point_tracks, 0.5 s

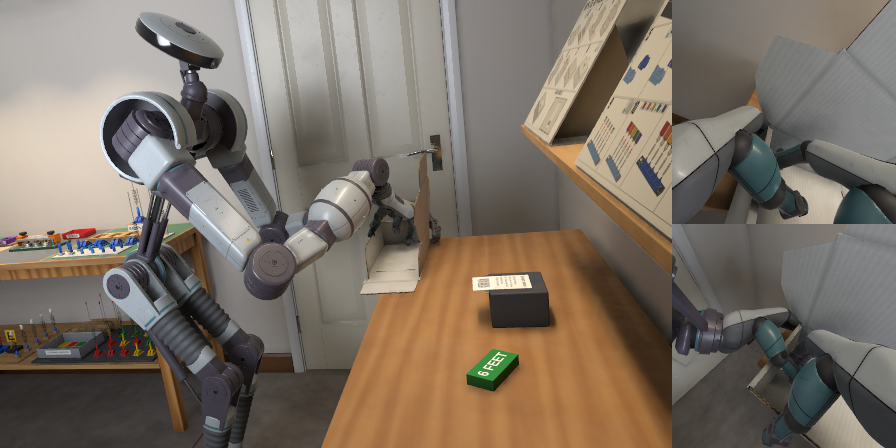R 176 36 1725, -17 82 55, 98 14 9, 100, tips 22 -6 153, 29 116 155, 6 113 154. L 248 29 1696, -4 65 -76, -100 -8 -2, 97, tips 26 2 153, 29 -115 155, 5 -116 154. Base. Camera 495, -13 -96 -23
0: (399.8, 202.7, 1.659)
1: (372.2, 231.8, 1.720)
2: (409.3, 237.2, 1.731)
3: (0.022, -0.006, 0.153)
4: (0.029, 0.116, 0.155)
5: (0.006, 0.113, 0.154)
10: (412.3, 208.2, 1.787)
11: (396.2, 230.9, 1.695)
12: (433.6, 234.0, 1.697)
13: (0.026, 0.002, 0.153)
14: (0.029, -0.115, 0.155)
15: (0.005, -0.116, 0.154)
base: (0.000, 0.000, 0.000)

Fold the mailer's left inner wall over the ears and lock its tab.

0: (400.9, 205.3, 1.662)
1: (372.3, 233.6, 1.722)
2: (409.3, 239.8, 1.735)
3: (0.022, -0.003, 0.153)
4: (0.029, 0.118, 0.155)
5: (0.005, 0.117, 0.155)
10: (412.5, 211.2, 1.788)
11: (397.3, 234.3, 1.696)
12: (433.6, 236.4, 1.696)
13: (0.015, -0.003, 0.153)
14: (0.030, -0.115, 0.155)
